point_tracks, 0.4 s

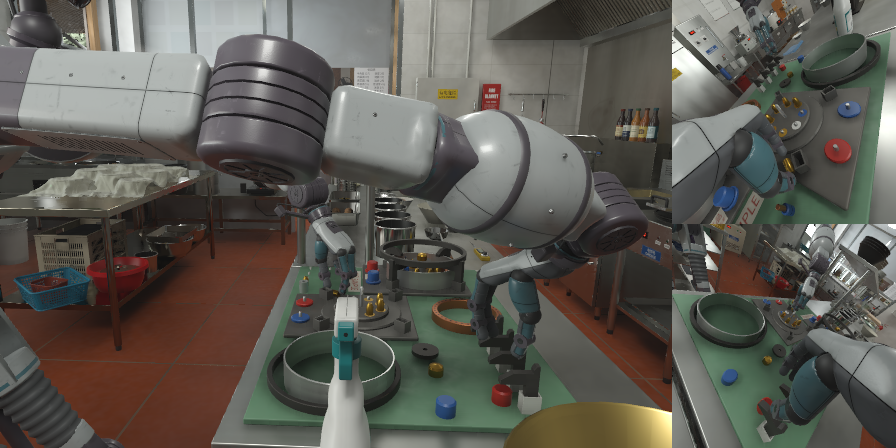R 264 179 745, -2 97 24, -46 -22 86, 45, tips 21 25 154, 30 91 155, 6 91 155. L -2 153 1182, 0 98 21, -73 -14 67, 18, tips 21 -31 154, 23 -85 155, 9 -55 93. Camera 466, 1 -97 -22
0: (508.9, 263.7, 0.716)
1: (517.2, 344.5, 0.717)
2: (485.9, 327.1, 0.773)
3: (0.021, 0.025, 0.154)
4: (0.030, 0.091, 0.155)
5: (0.006, 0.091, 0.155)
10: (333.9, 237.2, 1.157)
11: (328.7, 281.8, 1.194)
12: (339.6, 285.2, 1.169)
13: (0.021, -0.031, 0.154)
14: (0.023, -0.085, 0.155)
15: (0.009, -0.055, 0.093)

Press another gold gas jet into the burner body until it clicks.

0: (508.7, 263.8, 0.716)
1: (517.2, 344.6, 0.717)
2: (485.6, 327.1, 0.773)
10: (333.6, 241.5, 1.159)
11: (328.4, 285.9, 1.197)
12: (339.4, 289.3, 1.171)
15: (0.009, -0.055, 0.092)
